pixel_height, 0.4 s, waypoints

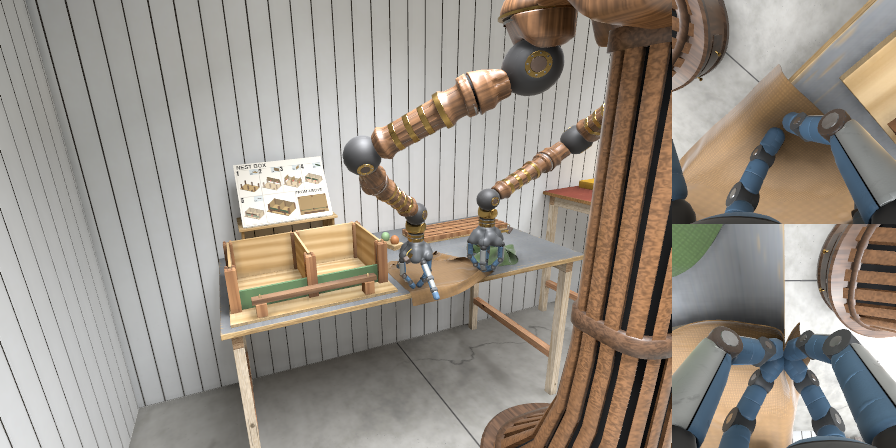R 548 644 1359, 0 100 0, -47 0 -88, 2, tips 0 -12 173, 11 0 172, 1 9 172, -9 -2 171. L 265 664 1301, 0 100 0, -96 0 -29, 5, tips 0 12 179, 146 0 157, 0 -13 179, -146 0 158. Base. Camera 683, -2 30 96, 100 7 0

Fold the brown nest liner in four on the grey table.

R485268039500500500498t500518487i473500479m499473478r526502480 L416284018500500500503t500503502i500500500m500500500r500500500 B500500500
